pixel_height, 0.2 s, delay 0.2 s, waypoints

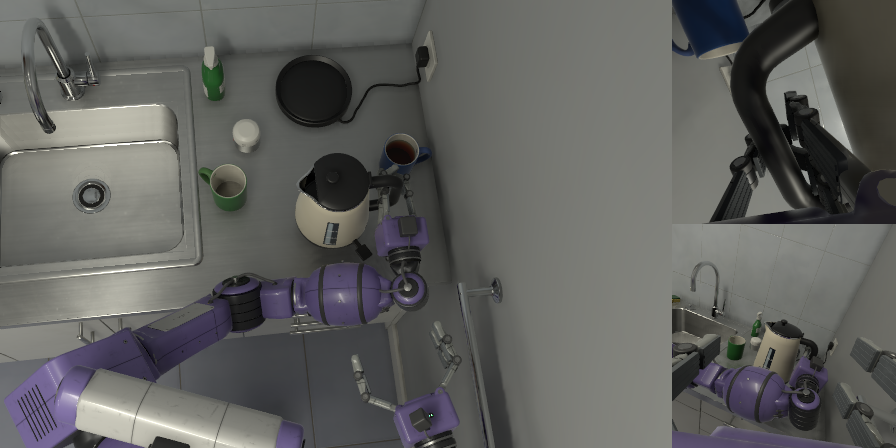R 202 1237 198, -33 11 94, 94 -8 34, 128. L 234 1421 569, -13 0 99, -99 -9 -13, 16. Camera 1621, 8 95 31, 100 -8 0

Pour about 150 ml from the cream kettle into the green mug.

R393341384500500500500 L389169202498500505484
